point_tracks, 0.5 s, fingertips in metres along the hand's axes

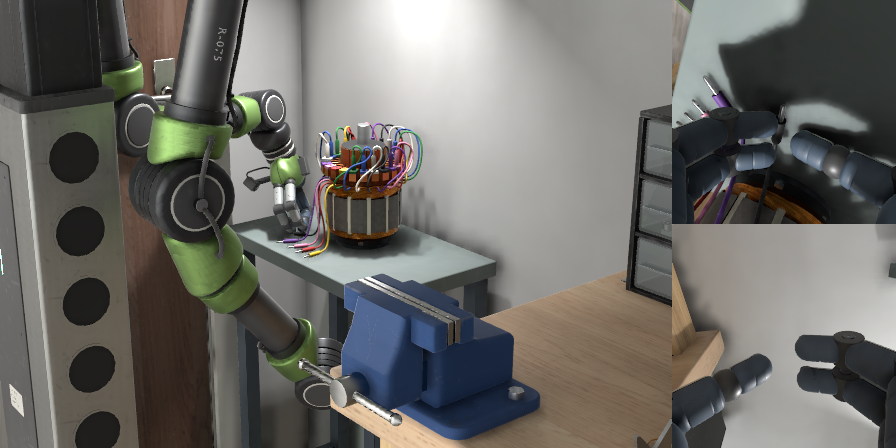R 198 173 1597, 77 -21 60, -64 -24 73, 14, tips 0 -16 130, 12 15 131, -12 15 131. L -64 16 2053, 23 96 -16, 34 7 94, 8, tips 0 13 129, 12 -12 130, -12 -12 131. Base. Camera 672, -1 -95 -32
0: (412.6, 368.7, 1.524)
1: (482.8, 348.6, 1.584)
2: (465.2, 340.8, 1.609)
3 thumb: (0.000, -0.016, 0.130)
4 index: (0.012, 0.015, 0.131)
5 middle: (-0.012, 0.015, 0.131)
10: (285.6, 169.1, 2.072)
11: (302.8, 232.0, 2.066)
12: (297.2, 231.0, 2.040)
13 thumb: (0.000, 0.013, 0.129)
14 index: (0.012, -0.012, 0.130)
15 middle: (-0.012, -0.012, 0.131)
base: (0.000, 0.000, 0.000)

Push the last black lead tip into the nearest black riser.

10: (287.9, 168.3, 2.078)
11: (304.3, 231.4, 2.073)
12: (297.4, 230.2, 2.044)
13 thumb: (0.000, 0.016, 0.131)
14 index: (0.012, -0.013, 0.130)
15 middle: (-0.012, -0.012, 0.130)
